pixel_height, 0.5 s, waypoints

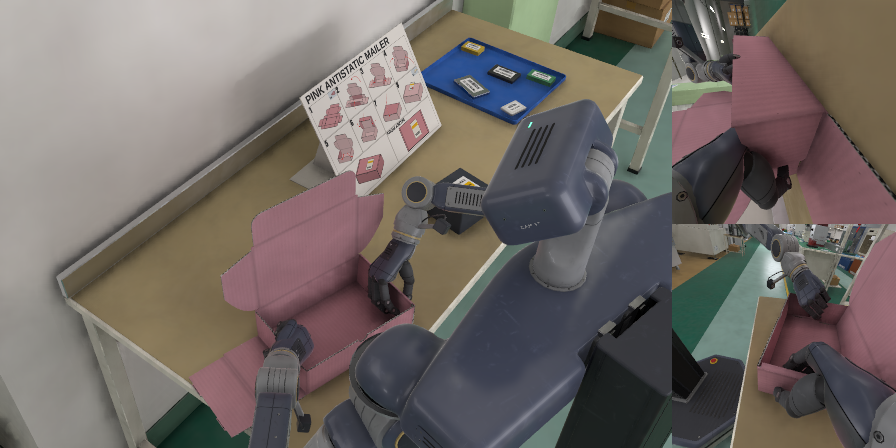R 139 1203 1001, 24 89 -38, -86 1 -52, 8, tips 16 38 122, 20 59 124, 4 62 124, -12 64 121, -29 67 109. L -109 1213 909, -53 62 58, -74 0 -67, 0, tips 14 -36 107, 19 -50 108, 7 -46 60, -10 -43 56, -22 -42 51. Base. Camera 1241, 0 69 72, 100 -1 0

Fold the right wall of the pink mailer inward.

R399304045496503500492t505534482i500482493m500490496r500496499l501497499 L275348021499500500500t509475481i505519483m500502503r500501500l501500500
